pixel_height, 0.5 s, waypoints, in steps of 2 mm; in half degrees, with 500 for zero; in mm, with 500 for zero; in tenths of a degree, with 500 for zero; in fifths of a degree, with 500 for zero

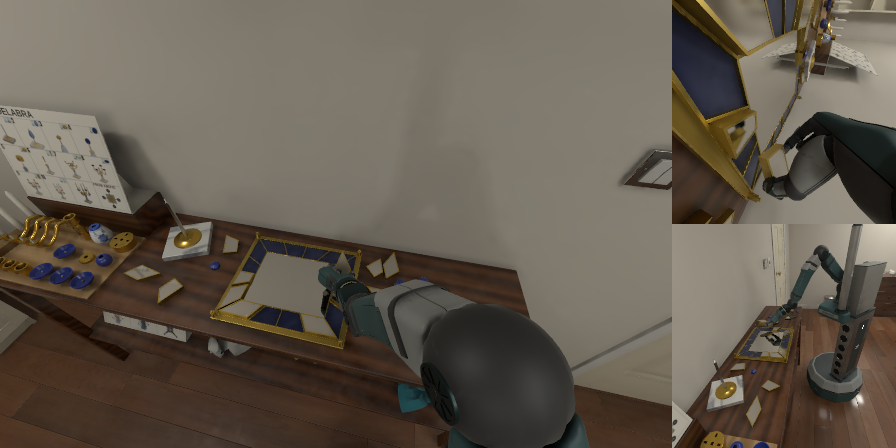R 15 653 449, 33 58 75, -91 0 41, 27, tips 15 17 124, 15 73 125, 7 45 63. Base. Head 57 46. Camera 1514, 0 72 70, 100 0 0

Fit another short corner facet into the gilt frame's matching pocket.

R281252432483483503485t501511499i501489498m500500500 B500500500 E500500
